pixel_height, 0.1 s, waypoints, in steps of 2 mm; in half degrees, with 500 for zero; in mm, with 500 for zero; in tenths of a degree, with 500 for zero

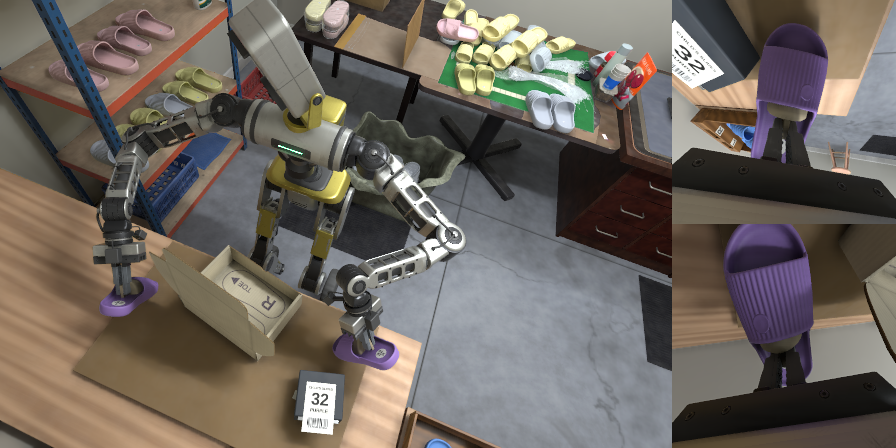R -447 972 415, 10 63 -77, 99 -7 7, 7. L 195 970 298, 32 84 -43, 67 12 73, 7. Base. Camera 1912, 9 82 56, 99 -11 0

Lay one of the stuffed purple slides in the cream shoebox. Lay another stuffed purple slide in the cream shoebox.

R123289473477493502493 L372342475490511481493 B500500500
